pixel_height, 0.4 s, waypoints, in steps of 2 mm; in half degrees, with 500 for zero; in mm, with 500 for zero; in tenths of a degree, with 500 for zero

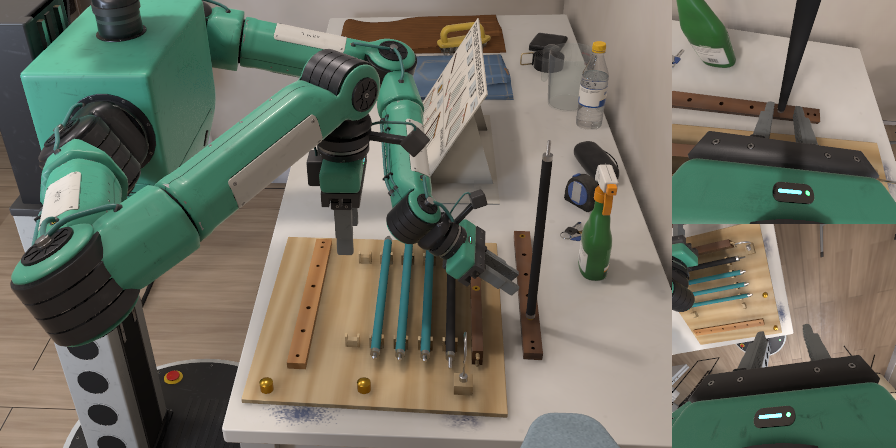R -16 621 887, 0 100 0, -11 0 -99, 55. L 256 907 1127, 80 59 -12, -16 2 -99, 29. Base. Camera 1757, -3 57 82, 100 5 0

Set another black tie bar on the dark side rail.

R347230568500500500500 L492272424532528525500 B500500500
